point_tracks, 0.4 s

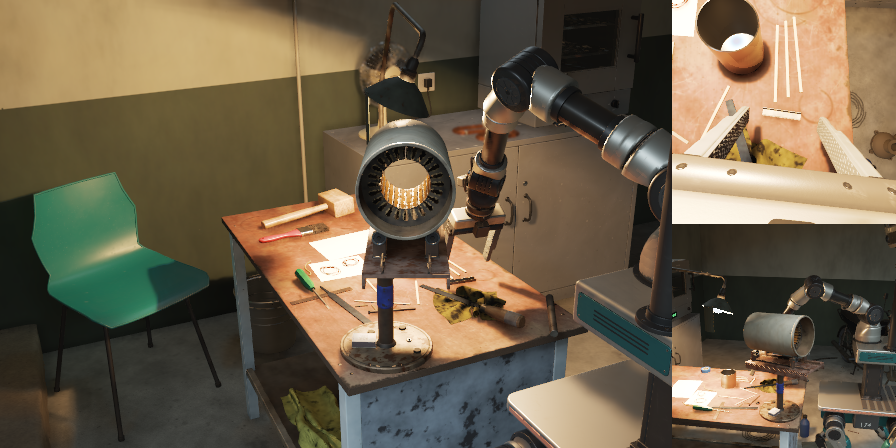R 331 87 1899, -6 70 71, 97 -12 20, 104. Camera 868, -4 -93 -37
0: (473.6, 224.3, 1.814)
1: (441.8, 260.4, 1.887)
2: (487.3, 254.1, 1.911)

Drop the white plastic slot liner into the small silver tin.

0: (470.5, 235.5, 1.839)
1: (440.8, 270.3, 1.913)
2: (483.1, 264.6, 1.935)
